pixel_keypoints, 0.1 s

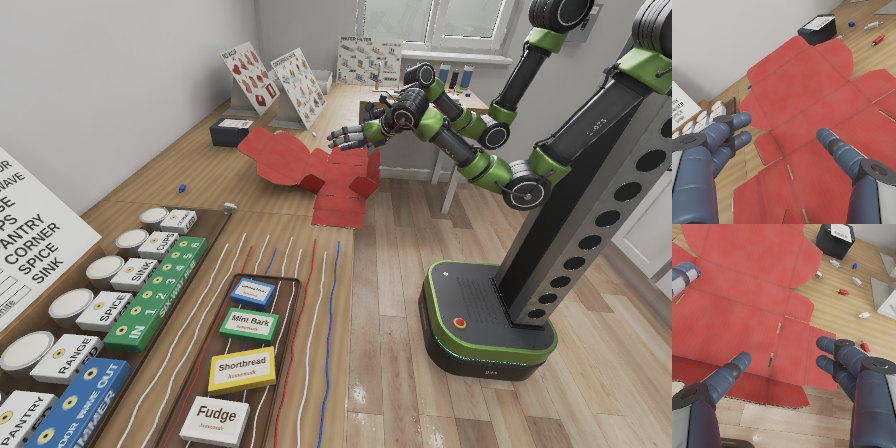R 110 -306 1026, -74 46 49, -14 -82 56, 70, tips 0 -45 145, 12 43 147, -12 43 147. L 10 -234 883, -89 21 40, 40 -3 91, 71, tips 0 44 145, 12 -43 147, -12 -43 147. Base. Camera 506, 4 -79 -62

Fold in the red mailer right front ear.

R572335538545380524534345504t500500500i500500499m500500499 L531349522505389521498396536t500500500i500500500m500500500 B500500500
